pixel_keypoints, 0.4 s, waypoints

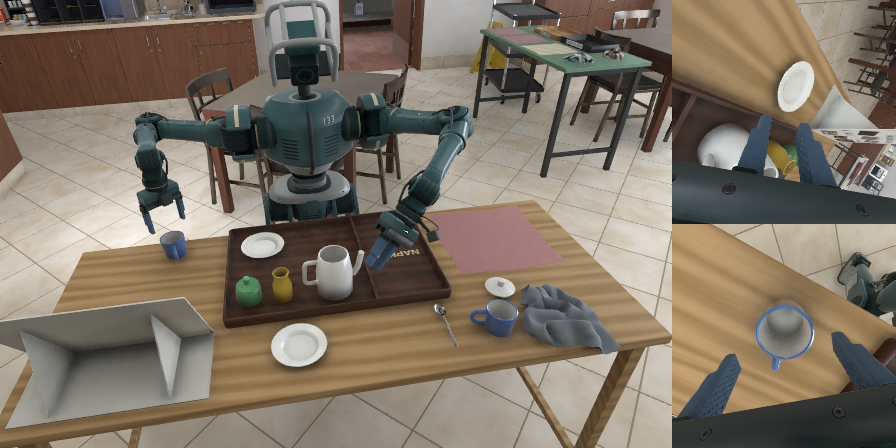R -514 -5 1373, 3 84 55, 66 -43 62, 94. L 92 94 1087, -56 82 8, -61 -34 -71, 26. Base. Camera 863, -4 -83 -56

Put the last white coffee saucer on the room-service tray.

R322444500 L518565502485622501496628501 B500500500
